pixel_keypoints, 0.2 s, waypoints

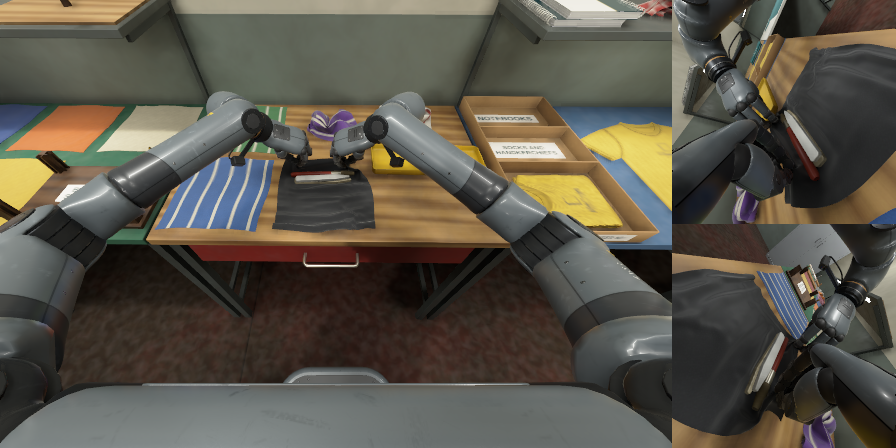R 30 -172 705, 0 20 98, -100 -2 0, 0, tips 17 45 120, 24 57 124, 6 56 123, -13 53 121. L -110 -175 703, 0 20 98, -100 4 -1, 0, tips 16 -44 121, 24 -57 124, 6 -55 123, -13 -53 121. Base. Head 0 55. Camera 1305, 0 -57 -82

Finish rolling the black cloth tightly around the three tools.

R513379489513408493506408493t502510496i499490496m500497499r500501500 L450378489456406492463406492t503490496i499509497m500501500r500500500 B500500500 E501500
